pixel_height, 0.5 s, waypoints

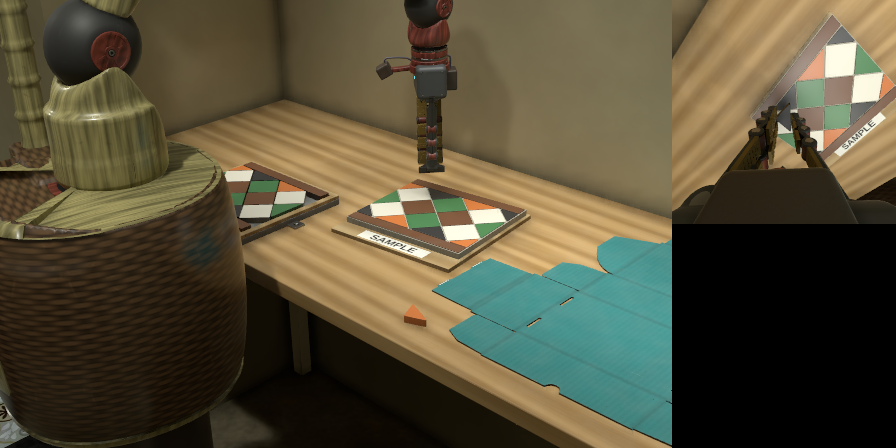R 145 615 1549, 1 100 -1, 0 -1 -100, 21. Base. Camera 709, -2 43 90, 100 5 0

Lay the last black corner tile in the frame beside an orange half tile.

R368159092501577501490 B500500500
